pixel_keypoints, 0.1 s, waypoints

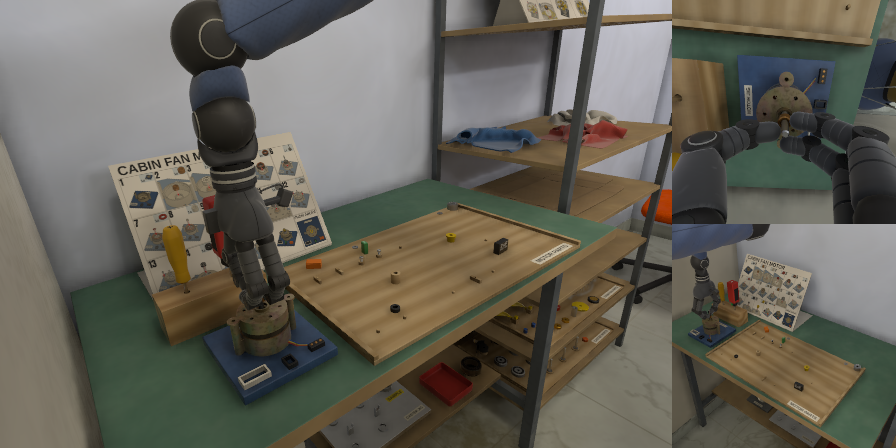R -125 111 626, 7 92 38, 58 27 -76, 4, tips 0 -16 160, 15 16 161, -15 6 159. Base. Camera 445, -7 -92 -39

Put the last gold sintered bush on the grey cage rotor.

R408507507417610504421617510t500503498i500496498m500499500 B499500500
